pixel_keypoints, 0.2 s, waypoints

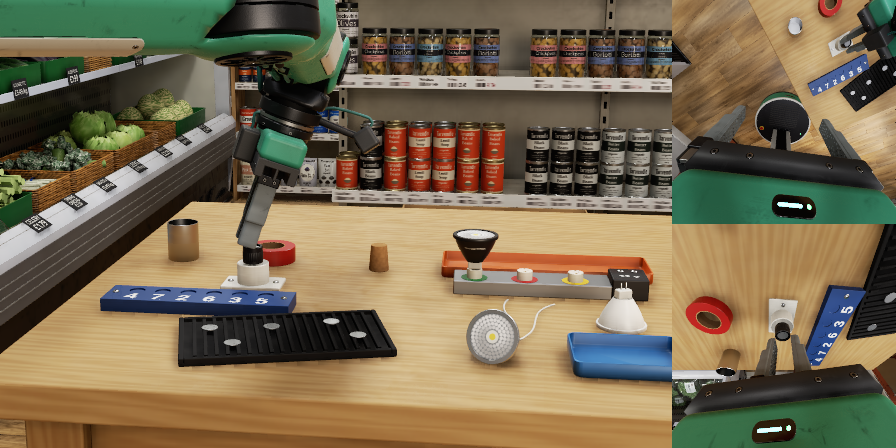R -98 10 1179, -33 93 17, 14 23 -96, 21. L -303 -205 1142, 0 97 23, 69 17 -71, 110. Camera 344, 0 -97 -23

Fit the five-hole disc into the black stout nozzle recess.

R446356500410498505413515495 L215097500252221500193214500
